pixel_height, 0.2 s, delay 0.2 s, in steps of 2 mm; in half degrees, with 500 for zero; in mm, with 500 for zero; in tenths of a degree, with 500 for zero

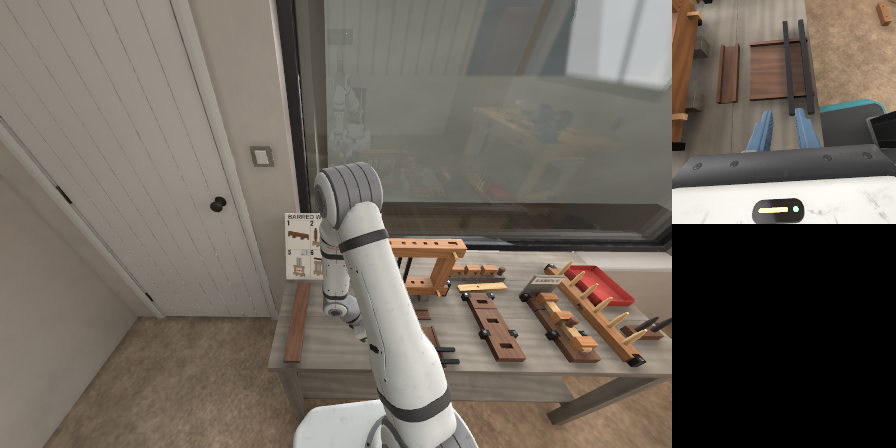R 147 739 378, 66 75 -1, -1 0 -100, 28. Base. Camera 1613, 0 62 79, 100 0 0

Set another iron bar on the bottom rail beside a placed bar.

R381343409500501493500 B500500500
